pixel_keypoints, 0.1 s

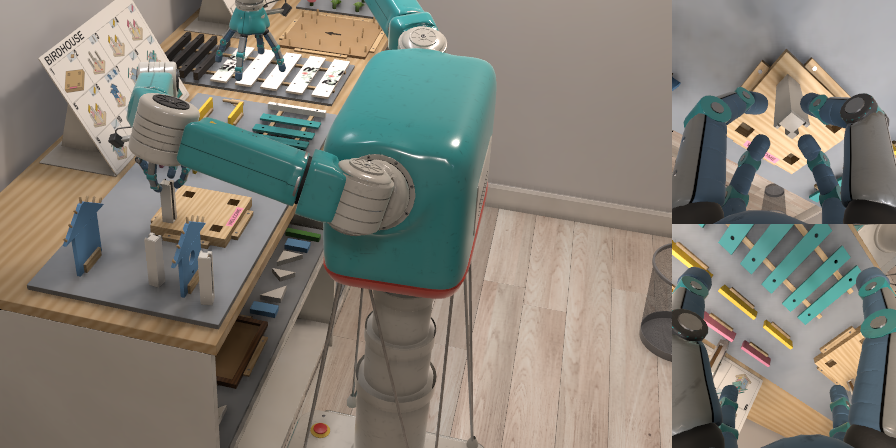R -187 -352 1975, -4 83 56, -26 53 -81, 126, tips 0 -73 123, 72 0 123, 0 72 123, -72 0 123. L -335 -87 1775, -5 82 57, -95 -22 22, 39, tips 0 26 123, 26 0 123, 0 -26 123, -26 0 123. Base. Camera 1083, 4 -82 -57

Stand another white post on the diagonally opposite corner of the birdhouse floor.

R413179500t500500500i500500500m500500500r500500500 L321348484313423488340437480t500500500i501500500m500500500r500500500
